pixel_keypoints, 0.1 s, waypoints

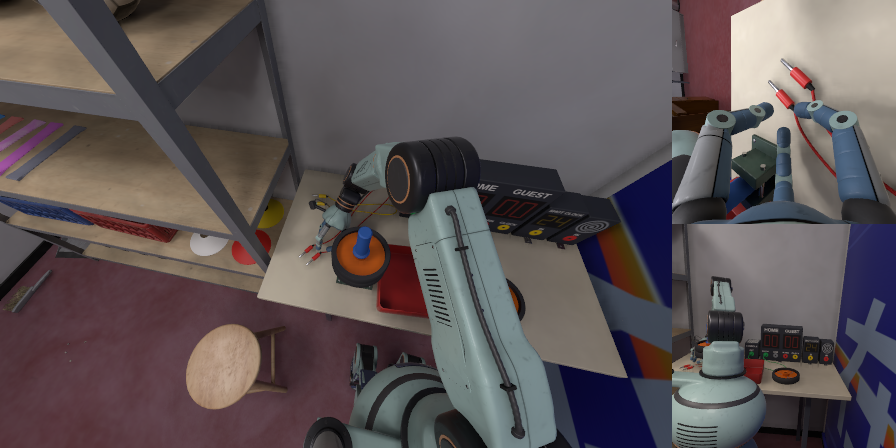R -44 71 760, -44 82 38, 50 -12 86, 29, tips 0 -22 147, 19 11 147, -20 11 146. Base. Camera 1506, 0 -52 -86

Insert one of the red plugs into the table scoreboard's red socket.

R495498511477544515484540503t500502500i496498498m502499500 B500500500
